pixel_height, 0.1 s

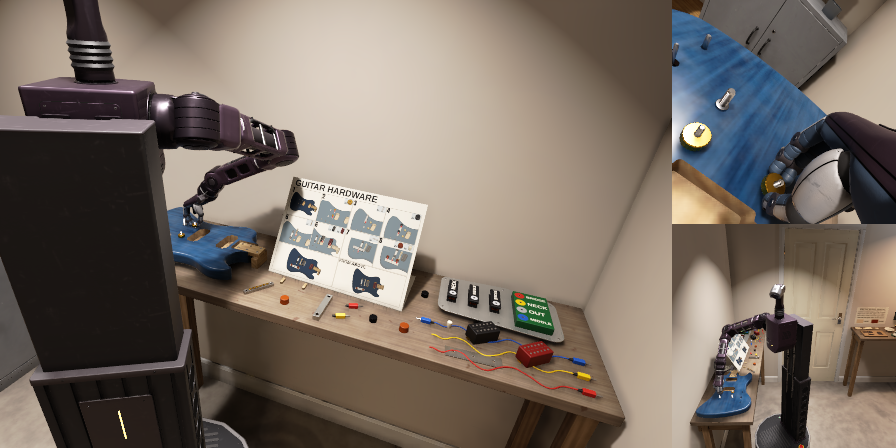R -436 588 1142, 0 100 0, -93 0 36, 13, tips 11 26 104, 19 52 105, 5 51 105, -8 36 47, -18 35 43. Base. Camera 657, 3 44 90, 100 -7 0

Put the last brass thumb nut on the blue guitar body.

R194222068500536500487t503513496i499493498m500496498r500500500l500499501 B500500500
